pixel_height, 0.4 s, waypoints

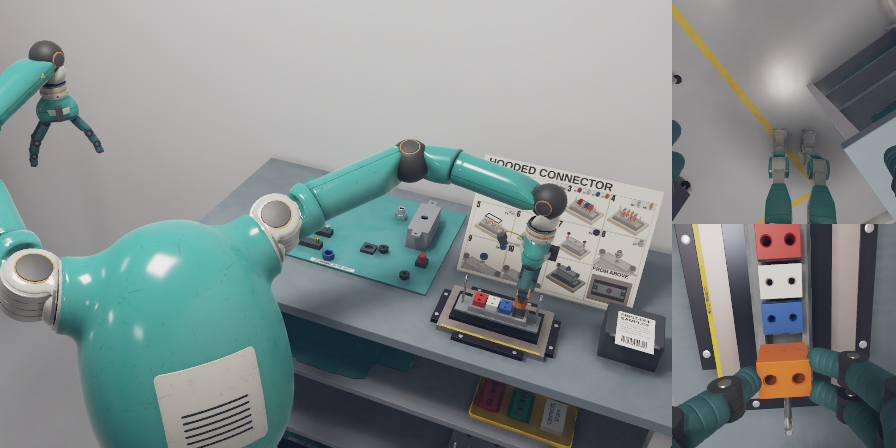R 447 918 1156, -1 100 2, 41 -1 91, 28, tips 0 -22 145, 12 23 146, -12 23 147. L -613 758 1429, 0 100 0, 89 0 46, 126, tips 0 75 145, 12 -74 147, -12 -74 147. Base. Camera 1031, 2 55 84, 100 -4 0

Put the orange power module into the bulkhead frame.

R522298091500500499485t500525489i500479492m500478492 L065152273
